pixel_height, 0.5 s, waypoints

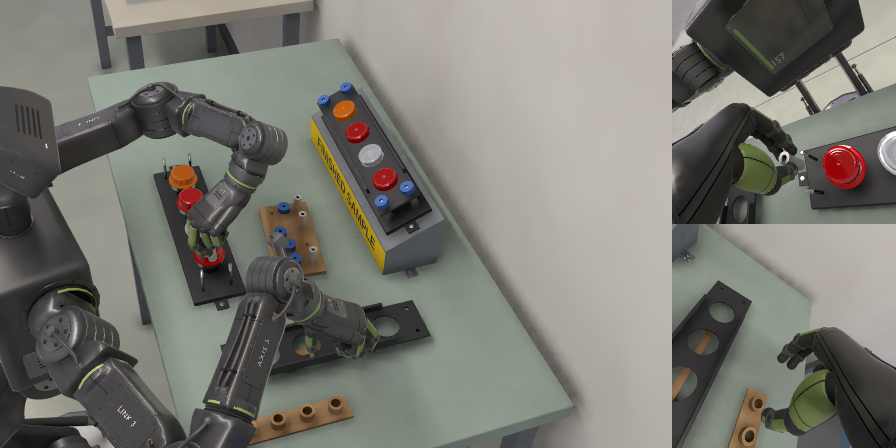R 56 1126 872, -1 100 -1, 98 1 19, 57, tips 15 10 124, 24 83 125, 6 83 125, -10 40 66, -21 39 60. L -169 1138 1108, 1 100 -1, 80 0 60, 6, tips 15 -36 124, 24 -57 125, 6 -58 125, -10 -43 56, -22 -42 51. Base. Camera 1261, 3 70 72, 100 -5 0

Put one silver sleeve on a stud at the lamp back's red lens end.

R336348136500500500501t500500500m500500500r500500500l501500500 L199248123500531500494t500486495i499506497m500507496r500501500l500500500 B500500500
